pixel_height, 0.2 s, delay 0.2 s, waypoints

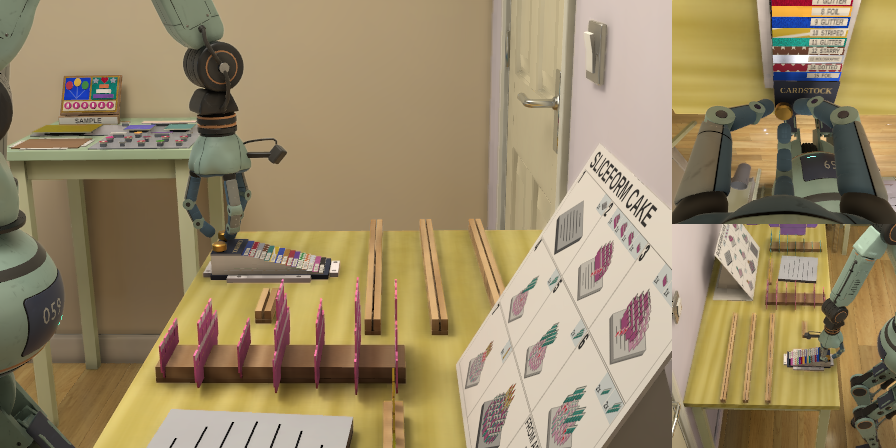R -183 400 1400, 1 100 0, -54 1 -84, 27, tips 0 -22 146, 19 10 146, -19 11 146. Base. Camera 463, -1 27 96, 100 2 0

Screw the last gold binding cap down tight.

R224227062499399500506t500497500i502502500m498501500 B500499500
